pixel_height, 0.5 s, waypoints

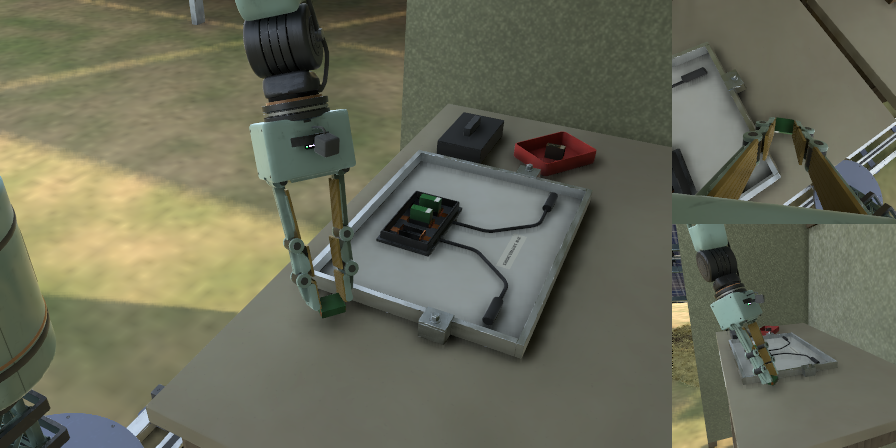R -20 589 718, 15 91 -38, -92 -1 -39, 35. Base. Camera 635, -1 56 83, 100 1 0

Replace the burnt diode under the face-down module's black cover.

R330285053521509507465 B500500500
